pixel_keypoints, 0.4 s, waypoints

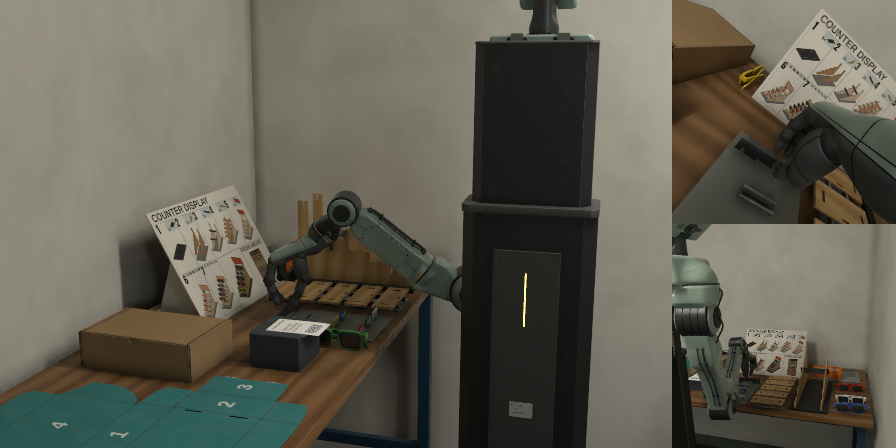R -117 175 2025, -6 97 24, -95 -13 29, 18, tips 19 38 149, 31 75 150, 8 75 150, -13 48 80. Base. Camera 656, -1 -98 -21

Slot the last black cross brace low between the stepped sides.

R452552504458627502441622503t500499500i500501500m500501500r500500500 B500500500
